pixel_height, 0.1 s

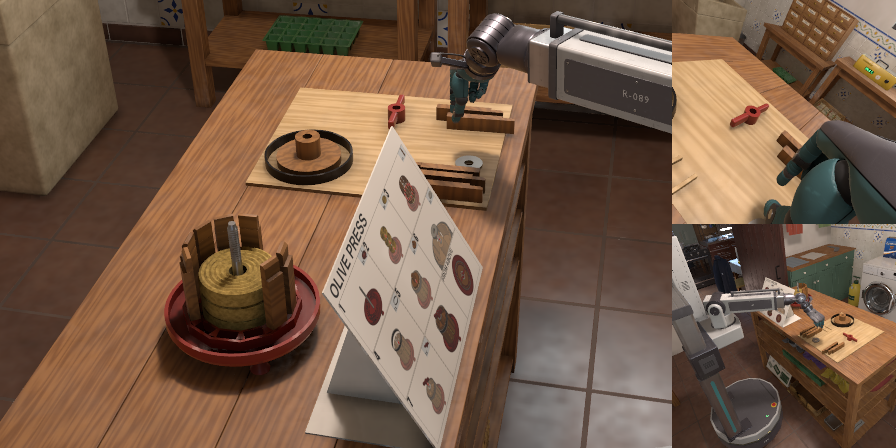R 173 1018 1765, -16 99 -1, -2 1 100, 4, tips 15 31 122, 15 64 123, 6 36 86, -8 32 78, -18 32 70. Base. Camera 1137, -3 58 81, 100 5 0

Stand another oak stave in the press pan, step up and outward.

R480102110501518501501t500500500i500501500m500500500r500500500l500500500 B500500500
